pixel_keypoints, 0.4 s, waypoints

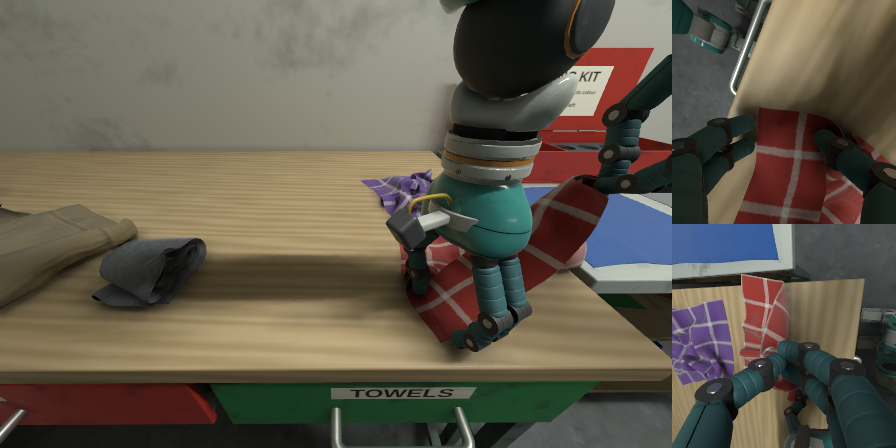R 259 -43 217, -2 68 73, 0 73 -68, 0, tips 0 -6 145, 12 2 146, -12 4 148. L 117 87 260, 2 87 50, -41 -44 80, 52, tips 0 35 145, 12 -34 147, -12 -34 147. Base. Head 0 33. Camera 1054, 0 -84 -54

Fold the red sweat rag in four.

R903165545761418526778437528t500522488i500483491m500481490 L625463533577579529629650521t500500501i500500500m500500500 B500500500
